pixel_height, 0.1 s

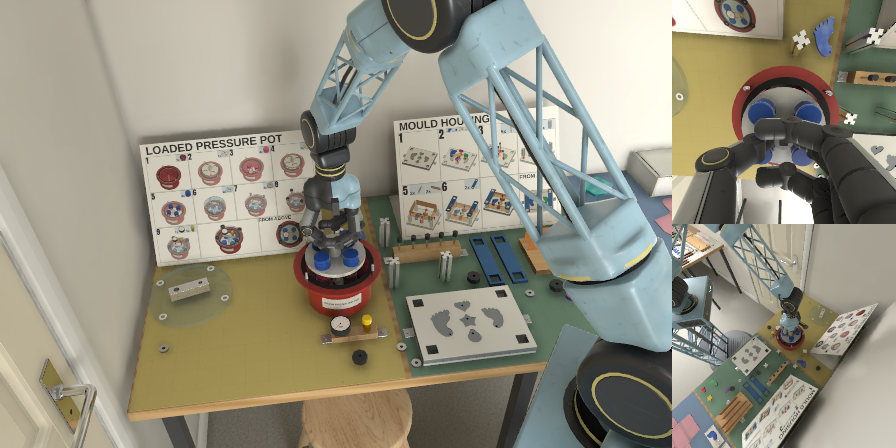R -37 810 927, 0 100 0, 99 0 13, 20, tips 0 -23 176, 30 -20 143, 0 20 179, -30 -20 143. Camera 974, -3 64 77, 100 4 0

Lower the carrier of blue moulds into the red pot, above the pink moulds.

R334242159500500499485t500508497i500500499m500487495r500500500
